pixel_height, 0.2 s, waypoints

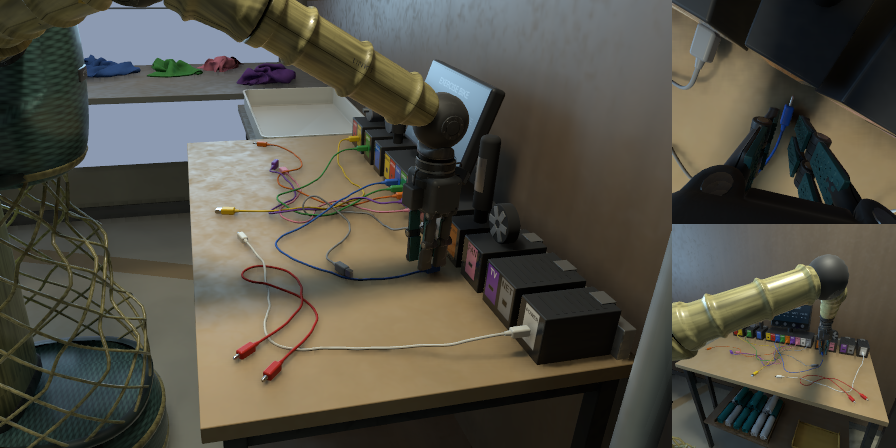R 164 483 908, -1 100 0, 43 0 -90, 23. Base. Camera 523, 1 43 90, 100 -2 0

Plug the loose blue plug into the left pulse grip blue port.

R425260024500499500500 B500500500
